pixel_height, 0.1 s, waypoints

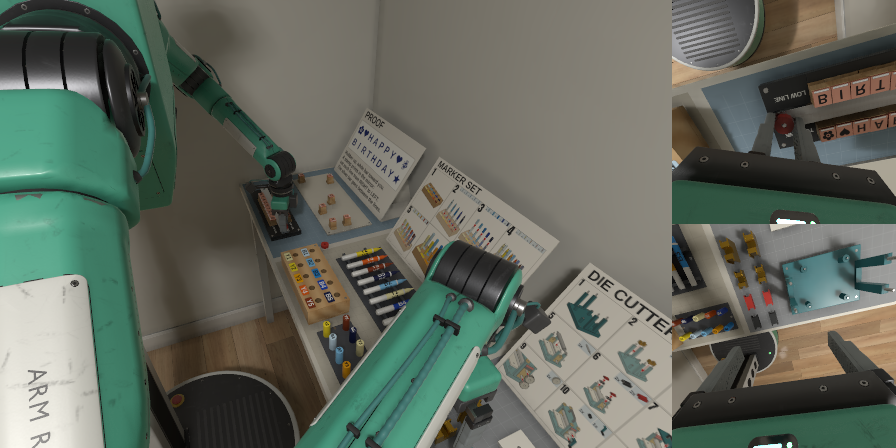R 137 474 264, 0 100 0, 34 0 -94, 110. L -158 708 960, -1 100 -1, 4 1 100, 24. Base. Camera 740, 1 59 81, 100 -1 0

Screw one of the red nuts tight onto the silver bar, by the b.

R436396266500500500500 L283224031499522500476 B500500500
